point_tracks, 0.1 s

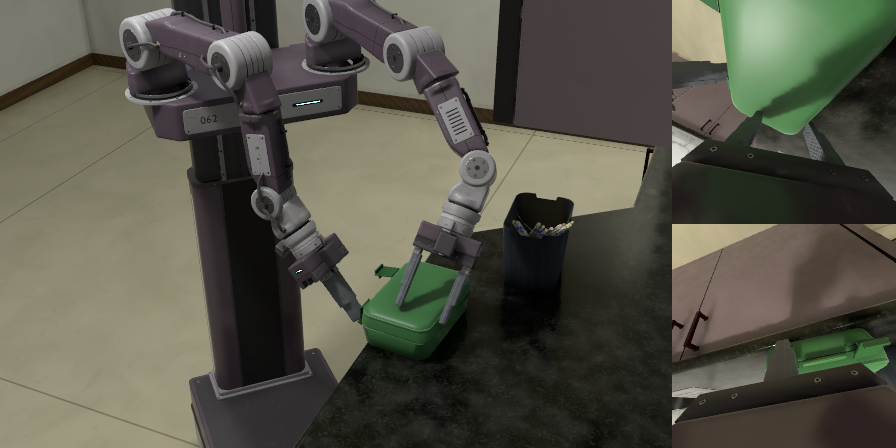R 38 165 1613, 58 81 9, 51 -44 74, 0. L 152 148 1530, -38 93 0, 90 36 -24, 71. Camera 979, -3 -87 -50
0: (317.9, 259.5, 1.602)
1: (352.7, 314.7, 1.605)
2: (358.1, 309.1, 1.620)
10: (447.2, 243.9, 1.530)
11: (445.6, 317.3, 1.519)
12: (397.8, 297.3, 1.541)

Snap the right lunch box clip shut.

0: (322.0, 264.5, 1.603)
1: (356.3, 320.1, 1.605)
2: (362.4, 313.6, 1.622)
10: (444.1, 246.5, 1.533)
11: (442.7, 319.5, 1.524)
12: (396.1, 300.3, 1.545)
